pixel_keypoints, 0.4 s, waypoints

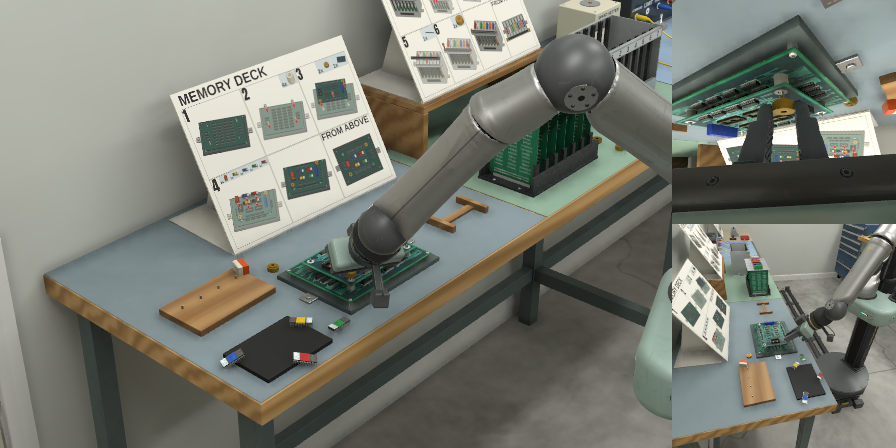R 25 72 1823, -20 30 93, -95 15 -25, 19. Base. Camera 1004, -2 -88 -48

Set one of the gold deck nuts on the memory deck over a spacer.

R531540502520569501508572503 B500500500
